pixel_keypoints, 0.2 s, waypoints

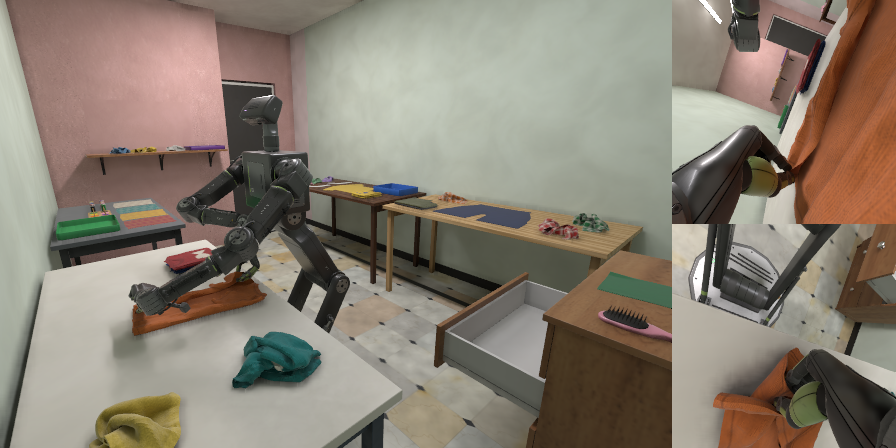R -383 215 1291, -56 80 -21, 78 59 21, 0, tips 15 39 123, 21 49 125, 3 45 124, -13 47 122, -28 49 110. L -661 283 1104, -63 65 43, 22 67 -71, 0, tips 15 -39 125, 16 -53 126, 7 -45 63, -10 -43 56, -22 -42 50. Base. Camera 1370, -2 -96 -27

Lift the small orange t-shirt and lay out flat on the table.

R421542507401577508405582506t505532483i497477488m502492494r500501500l500500500 L319593499t502479492i504522490m500500499r500500500l500500500 B500501500
